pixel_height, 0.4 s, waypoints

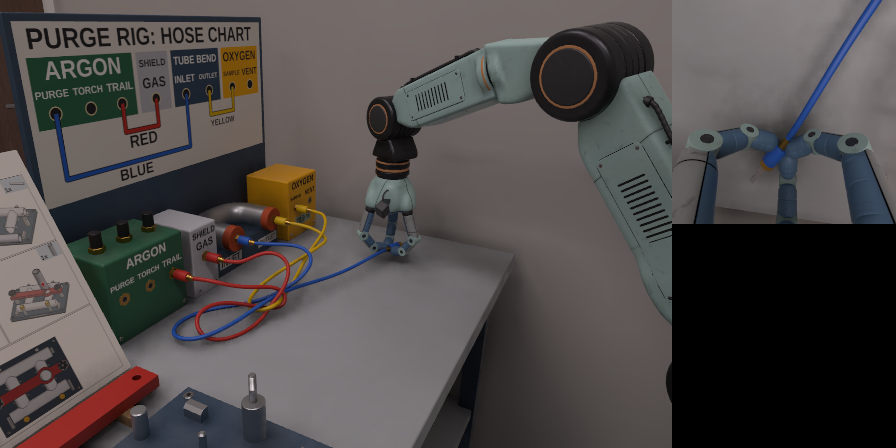R 105 405 900, 1 100 0, -71 1 71, 7, tips 0 -16 133, 6 6 130, -6 8 130. Base. Camera 419, 1 36 93, 100 -2 0

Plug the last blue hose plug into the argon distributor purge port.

R374226079500476500493t500521485i481486481m519485480 B500500500
